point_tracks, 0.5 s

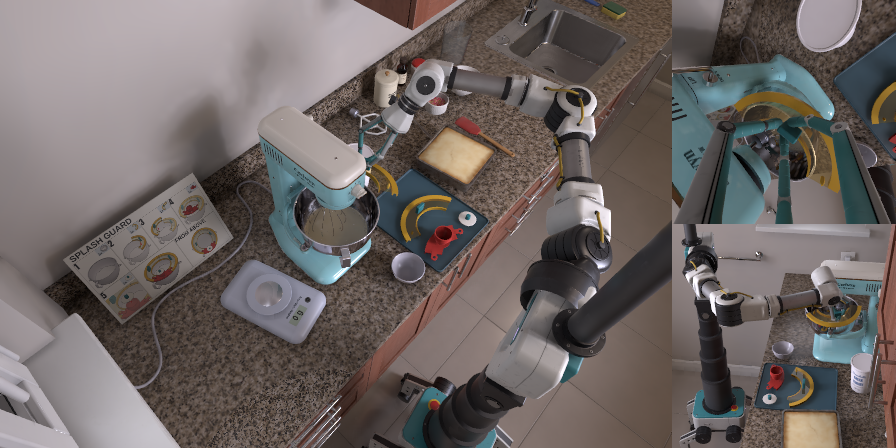R 77 -180 1330, -52 61 60, 78 62 5, 10, tips 0 -9 199, 10 7 199, -10 6 199. Base. Camera 1296, 0 -56 -83
0: (386.3, 129.9, 1.258)
1: (357.8, 157.1, 1.329)
2: (365.8, 163.6, 1.330)
3: (0.000, -0.009, 0.199)
4: (0.010, 0.007, 0.199)
5: (-0.010, 0.006, 0.199)
base: (0.000, 0.000, 0.000)

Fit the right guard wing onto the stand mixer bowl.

0: (377.0, 139.8, 1.252)
1: (349.3, 167.6, 1.320)
2: (354.7, 172.1, 1.321)
3: (0.000, -0.006, 0.198)
4: (-0.003, 0.004, 0.194)
5: (0.003, 0.002, 0.194)
